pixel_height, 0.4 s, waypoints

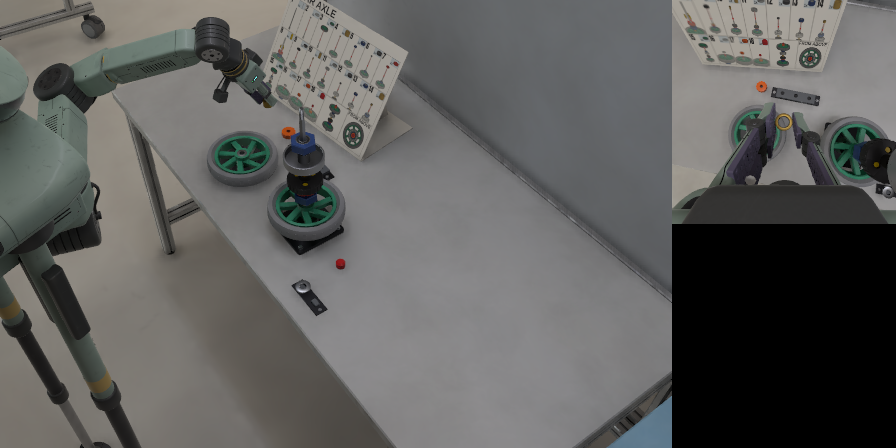R -164 1088 1357, 35 87 36, 72 0 -69, 21. Base. Camera 1334, 0 75 66, 100 0 0

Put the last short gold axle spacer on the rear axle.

R284089354499509500492 B500500500
